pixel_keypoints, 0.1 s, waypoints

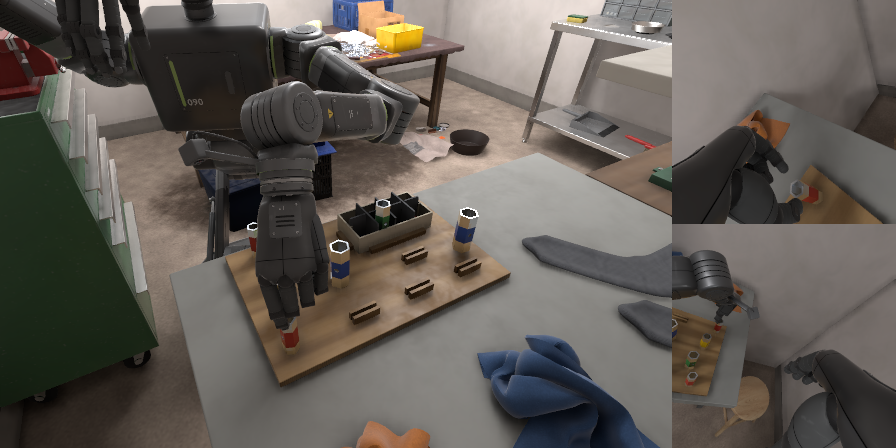R -283 -236 521, 1 79 62, 8 61 -79, 96, tips 15 -12 123, 21 106 124, 4 106 125, -13 107 122, -28 104 102. L -64 99 467, 2 79 61, -8 -61 79, 19, tips 15 -23 124, 15 -71 126, 7 -44 74, -10 -40 66, -21 -39 59. Camera 467, -2 -79 -61

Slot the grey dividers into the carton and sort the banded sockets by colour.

R260110500308228500279261500 L439528532450615530449657525t500499500i500500500m500500500r500499499l500500500
